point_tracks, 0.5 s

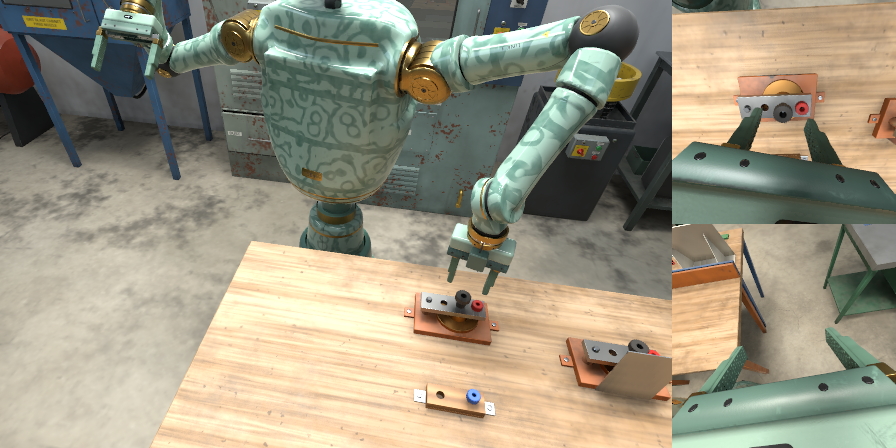R -468 -342 903, -17 98 -10, -98 -17 4, 110. L 269 117 831, -2 75 66, 90 30 -31, 60. Base. Camera 750, 2 -76 -65
0: (134.3, 16.9, 0.915)
1: (150.7, 72.1, 0.900)
2: (93.7, 63.0, 0.905)
10: (483.4, 237.3, 0.752)
11: (487.9, 287.5, 0.819)
12: (448.3, 273.9, 0.844)
base: (0.000, 0.000, 0.000)

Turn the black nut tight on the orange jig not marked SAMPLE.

0: (134.4, 16.8, 0.916)
1: (150.8, 72.0, 0.900)
2: (93.8, 62.9, 0.906)
10: (497.5, 202.3, 0.723)
11: (500.3, 251.1, 0.802)
12: (459.3, 249.4, 0.803)
